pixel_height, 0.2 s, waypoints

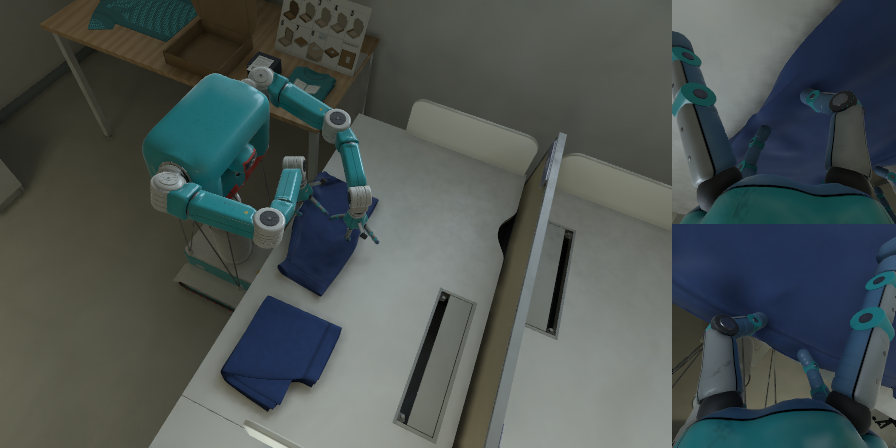R -24 1362 961, 18 98 -10, -49 0 -87, 52, tips 0 -33 123, 96 0 108, 0 32 124, -96 0 109. L 156 1359 858, 0 100 -1, -49 -1 -87, 51, tips 0 32 123, 96 0 108, 0 -32 123, -96 0 108. Base. Camera 1392, 6 84 55, 100 -7 0

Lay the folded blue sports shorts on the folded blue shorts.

R304207024500500500501t500500500i500500500m500500500r500500500 L352232027500500500499t500500500i500500500m500500500r500500500 B500500500
